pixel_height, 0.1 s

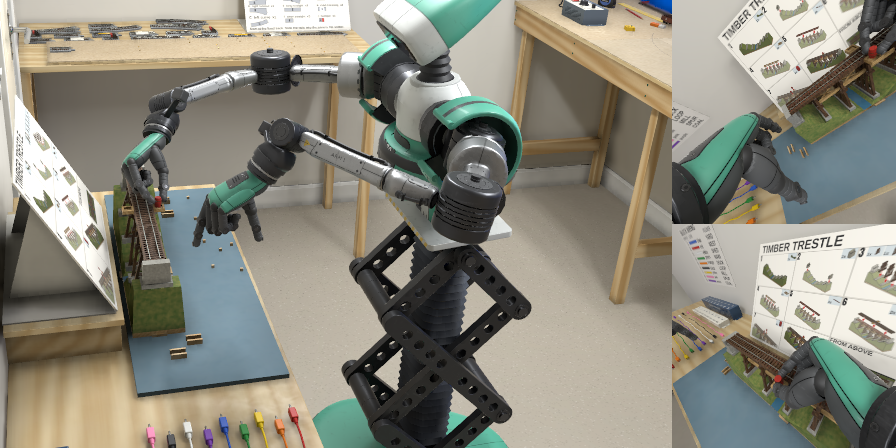R -310 801 1641, 41 73 -56, -80 -1 -60, 3, tips 15 33 124, 16 58 125, 7 44 66, -10 42 59, -21 40 53. L -147 778 1443, 0 100 0, 96 0 29, 67, tips 16 9 124, 15 -103 124, 6 -43 74, -10 -40 66, -22 -39 60. Base. Camera 981, 3 46 89, 100 -6 0

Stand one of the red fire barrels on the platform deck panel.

R155197177500500500497t501506499i501495499m500500500r500500500l500500500 L227237203500500500499t500500500i500500501m500500499r500500500l500500500 B500500500
